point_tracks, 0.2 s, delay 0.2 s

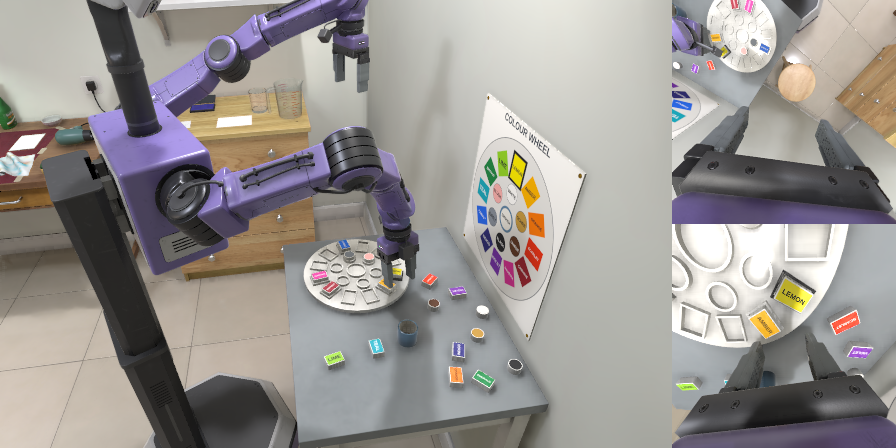R 164 138 1164, 10 89 45, 88 -29 37, 58. L 39 -377 1193, 3 81 59, -55 -48 69, 94. Base. Camera 864, -3 -81 -59
0: (396.6, 235.8, 1.109)
1: (385.8, 281.5, 1.149)
2: (410.9, 271.4, 1.178)
10: (349.4, 32.8, 1.122)
11: (337.9, 75.2, 1.232)
12: (362.5, 86.5, 1.154)
base: (0.000, 0.000, 0.000)

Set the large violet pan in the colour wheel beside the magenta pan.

0: (449.6, 240.1, 1.096)
1: (431.0, 281.0, 1.154)
2: (458.8, 274.9, 1.170)
10: (349.6, 32.9, 1.122)
11: (338.1, 75.4, 1.232)
12: (362.7, 86.7, 1.154)
